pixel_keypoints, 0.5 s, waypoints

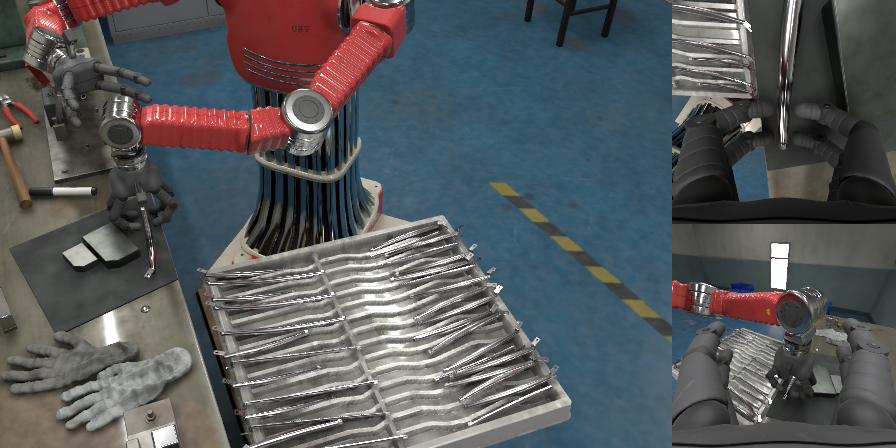R -417 -227 1325, 71 52 -48, -70 41 -59, 126, tips 18 -74 147, 18 74 147, -18 74 147, -18 -74 147. L -375 -3 1412, 0 74 67, -94 23 -25, 19, tips 18 18 130, 18 -18 131, -18 -18 131, -18 17 130. Camera 1663, 0 -74 -67

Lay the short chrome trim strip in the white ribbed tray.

R241276500 L299425500305499501317494499t500492500i500509500m500509500r500491500
